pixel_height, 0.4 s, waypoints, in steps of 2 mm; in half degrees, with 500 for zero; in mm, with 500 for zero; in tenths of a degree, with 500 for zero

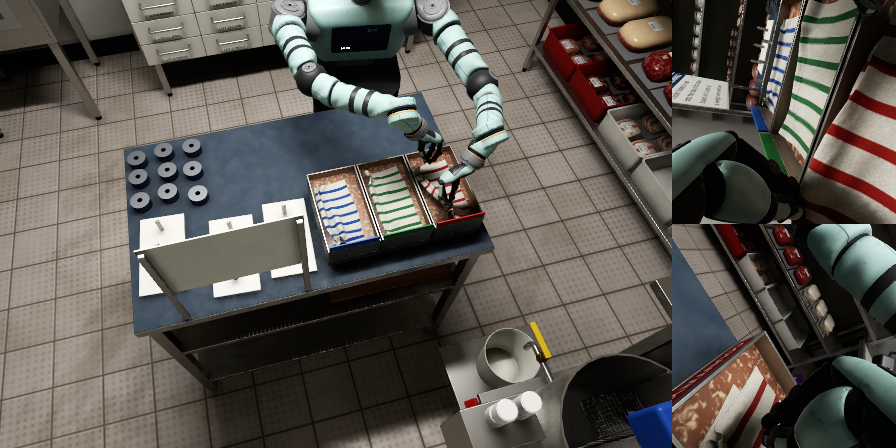R 263 1107 853, 2 97 -26, 97 5 25, 0, tips 11 33 104, 18 42 105, 4 43 105. L 305 1104 708, 7 86 -50, 97 7 25, 0, tips 11 -36 105, 20 -42 106, 4 -42 106. Base. Camera 2075, 0 87 50, 100 0 0

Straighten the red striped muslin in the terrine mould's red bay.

R427157486493499498513t501492500i500512501m500509500 L452195492501500497500t504477490i496513494m500508496 B500500500
